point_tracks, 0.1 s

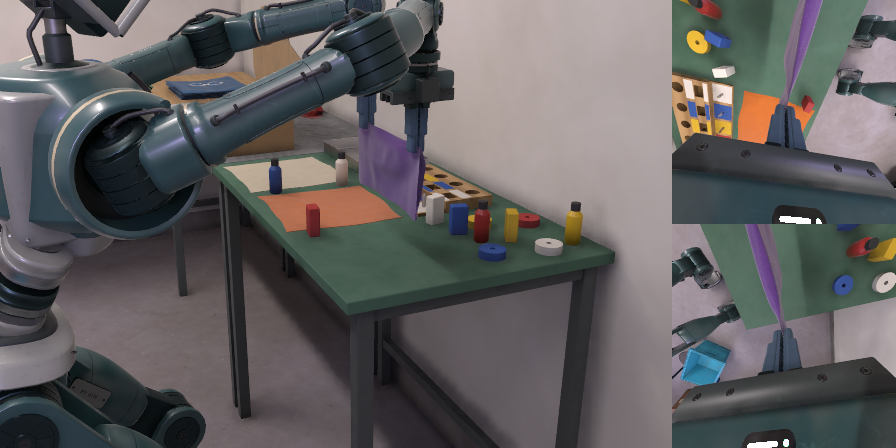R 131 -131 1226, 1 94 35, 93 -14 35, 2. L 57 -192 1390, 1 94 34, -92 14 -36, 2. Base. Camera 1305, -1 -94 -34
0: (416.8, 69.9, 1.184)
1: (408.4, 144.1, 1.222)
2: (420.4, 142.8, 1.229)
10: (365.5, 54.9, 1.349)
11: (360.1, 120.9, 1.386)
12: (370.9, 119.7, 1.394)
base: (0.000, 0.000, 0.000)

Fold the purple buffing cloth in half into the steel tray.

0: (416.9, 69.8, 1.184)
1: (409.1, 144.0, 1.222)
2: (419.9, 142.8, 1.229)
10: (365.4, 54.9, 1.349)
11: (360.6, 120.8, 1.386)
12: (370.3, 119.8, 1.394)
base: (0.002, 0.004, -0.001)
